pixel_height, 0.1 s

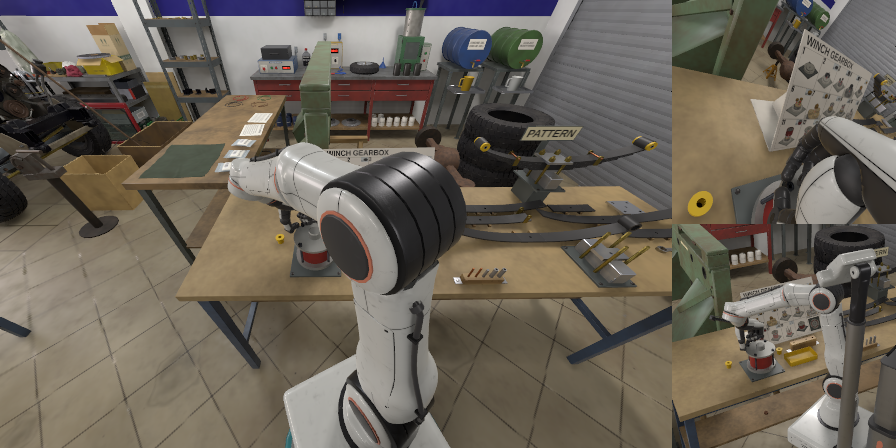R -117 542 562, 0 100 0, 70 0 71, 0, tips 25 51 154, 26 84 156, 9 62 105, -14 57 94, -30 55 85. Base. Camera 650, 0 69 73, 100 0 0

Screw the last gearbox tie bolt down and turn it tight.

R301228108500500500501t499499500i500499500m500500500r500500500l500500500
